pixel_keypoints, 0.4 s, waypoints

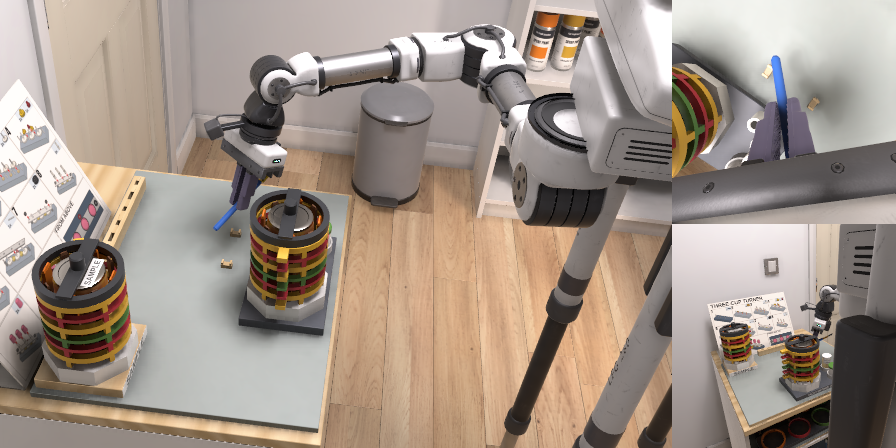R -165 -41 1397, -29 85 44, -67 -51 53, 9. Base. Camera 1005, 8 -76 -64

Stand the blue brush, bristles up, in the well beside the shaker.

R408367473414459493412449492
